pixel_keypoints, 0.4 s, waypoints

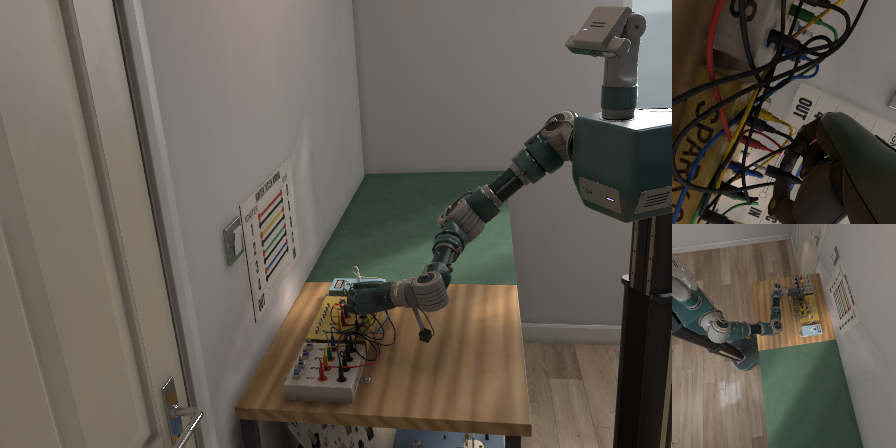R 50 191 1645, -36 2 93, -91 19 -36, 0, tips 18 35 106, 19 55 108, 6 45 65, -10 42 58, -22 41 52. Base. Camera 851, -8 -94 -34

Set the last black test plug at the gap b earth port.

R536624506520617506513620506t500504498i500496498m500500500r500500500l500501500 B500500500
